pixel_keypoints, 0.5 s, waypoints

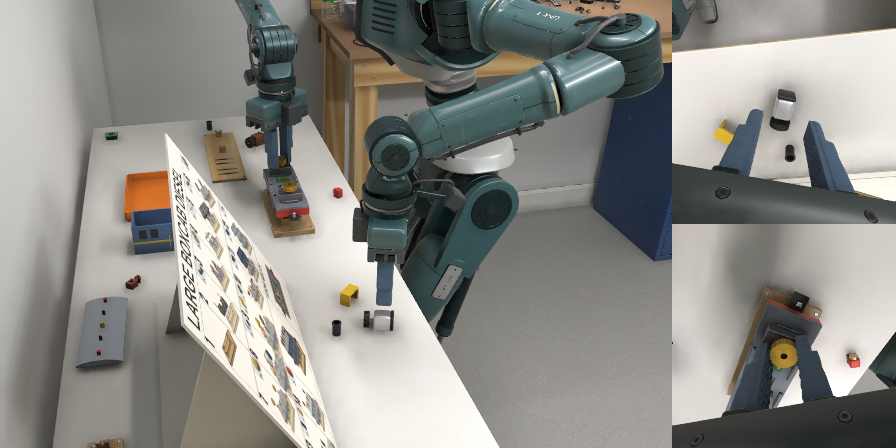R -103 -119 1325, 0 87 49, 65 -37 66, 22. L 67 85 996, -1 87 50, -9 49 -87, 39. Base. Camera 1485, 0 -87 -49

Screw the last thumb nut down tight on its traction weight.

R439307500431408496453394503 L551477500 B500500500
